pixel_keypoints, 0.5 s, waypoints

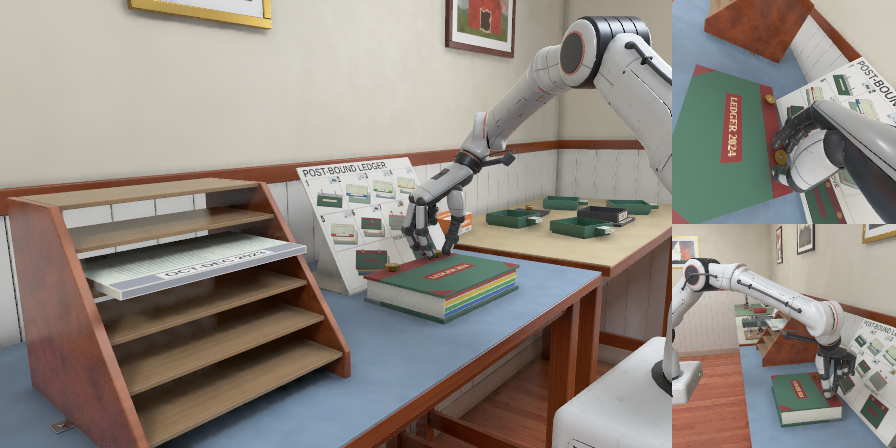R 226 54 1192, 2 98 19, -98 5 -18, 26, tips 18 41 176, 40 85 178, 9 92 177, -14 60 88, -31 58 79. Base. Camera 351, -2 -98 -18

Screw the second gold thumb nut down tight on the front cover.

R599456500603533498594534502t501519497i496486498m505490498r500500499l501500499 B500500500
